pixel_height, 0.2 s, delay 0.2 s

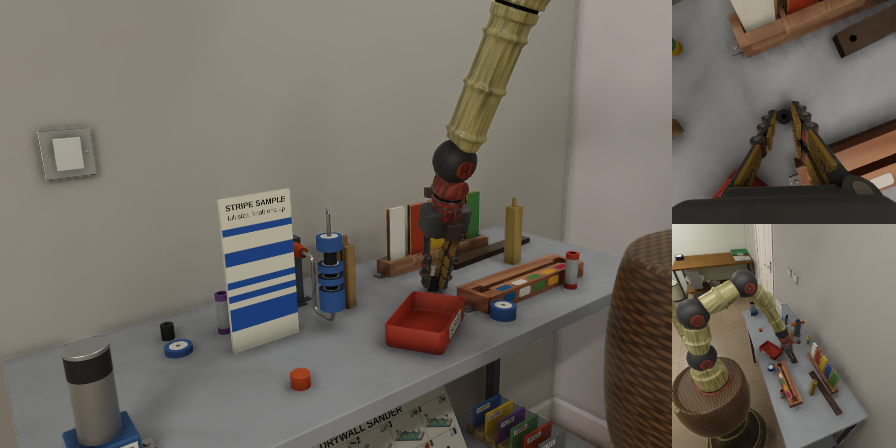R 193 411 1092, -8 94 32, 96 -1 27, 23. Camera 442, -1 25 97, 100 4 0

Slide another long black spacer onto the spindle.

R432272040500500500495
